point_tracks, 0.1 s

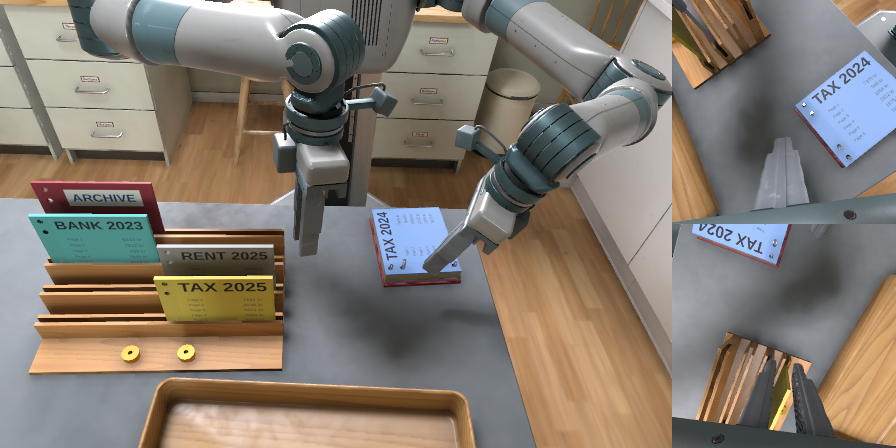R -42 20 674, -11 75 65, 28 65 -71, 21. L 148 61 749, -41 60 69, 40 -56 73, 0. Base. Camera 1479, 5 -71 -71
0: (310.9, 164.4, 0.596)
1: (300.7, 228.0, 0.689)
2: (307.9, 248.3, 0.660)
10: (482.4, 215.0, 0.667)
11: (434.7, 259.3, 0.757)
12: (431.3, 267.5, 0.742)
base: (0.000, 0.000, 0.000)

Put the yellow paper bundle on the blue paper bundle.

0: (311.2, 183.6, 0.583)
1: (282.3, 239.5, 0.674)
2: (283.7, 262.5, 0.645)
10: (482.3, 215.1, 0.667)
11: (434.7, 259.4, 0.756)
12: (431.3, 267.6, 0.742)
